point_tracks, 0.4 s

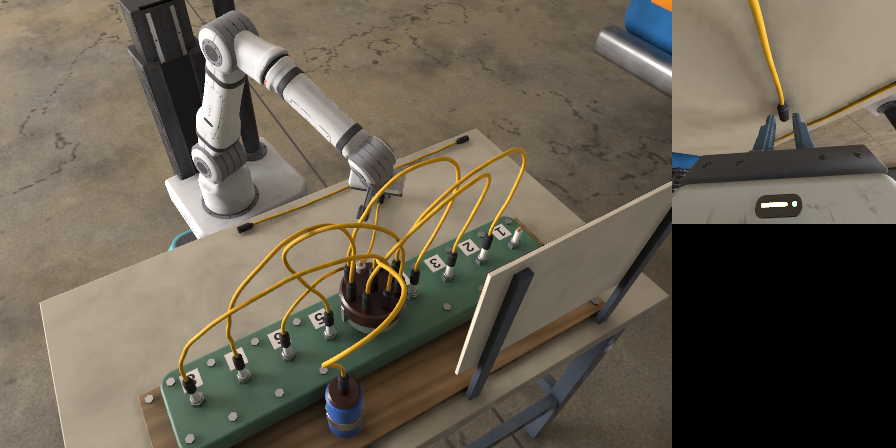R 102 -73 1165, 16 20 97, -97 -17 19, 24. Base. Camera 867, -3 -65 -76
0: (375.5, 175.5, 1.049)
1: (389.3, 192.5, 1.160)
2: (370.4, 189.5, 1.169)
base: (0.000, 0.000, 0.000)

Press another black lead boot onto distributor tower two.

0: (376.0, 180.6, 1.061)
1: (389.2, 197.2, 1.173)
2: (370.5, 194.1, 1.181)
